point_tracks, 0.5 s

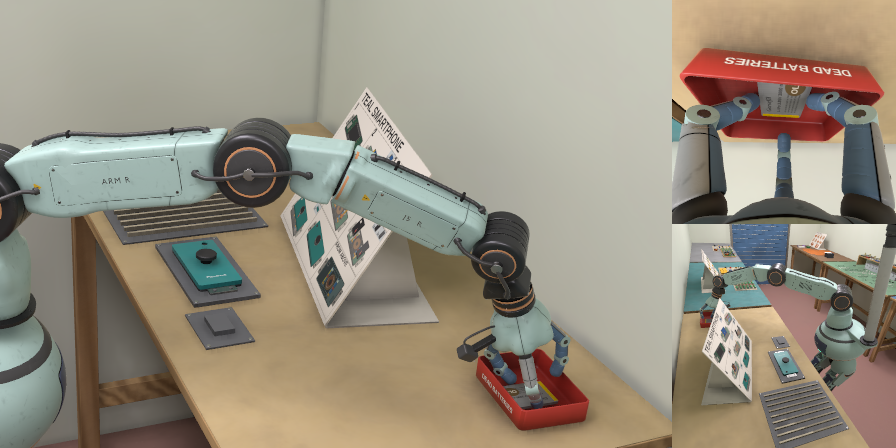R 290 230 1643, 27 79 55, 6 -58 81, 60, tips 0 -39 147, 33 18 146, -32 19 147. Base. Camera 907, 7 -90 -42
0: (517.7, 318.8, 1.577)
1: (535.4, 399.1, 1.610)
2: (530.6, 361.2, 1.675)
3: (0.000, -0.039, 0.147)
4: (0.033, 0.018, 0.146)
5: (-0.032, 0.019, 0.147)
base: (0.000, 0.000, 0.000)

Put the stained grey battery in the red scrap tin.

0: (513.2, 282.7, 1.546)
1: (532.1, 371.9, 1.568)
2: (525.8, 322.0, 1.655)
3: (0.000, -0.056, 0.147)
4: (0.049, 0.028, 0.146)
5: (-0.048, 0.028, 0.147)
